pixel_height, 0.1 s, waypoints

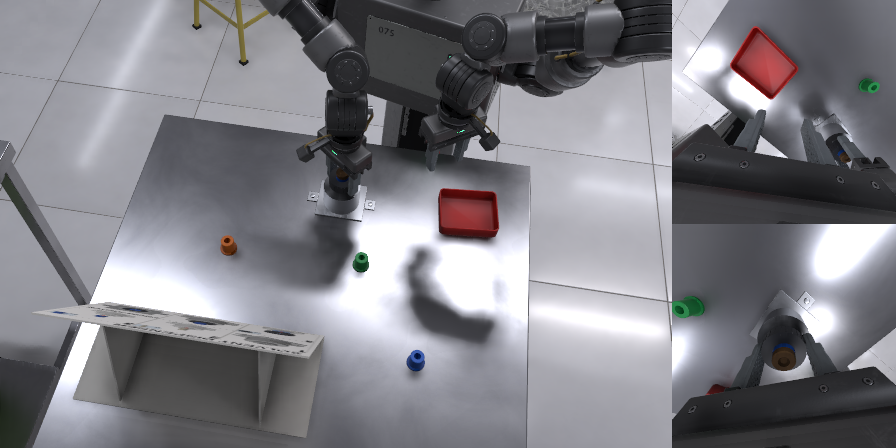R 41 1141 849, 0 100 0, -66 0 75, 53. L 234 1049 834, 0 100 0, -91 0 -42, 50. Camera 1218, 2 84 54, 100 -2 0

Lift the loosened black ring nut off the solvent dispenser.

R342176086500429500488 L444157169500500500500
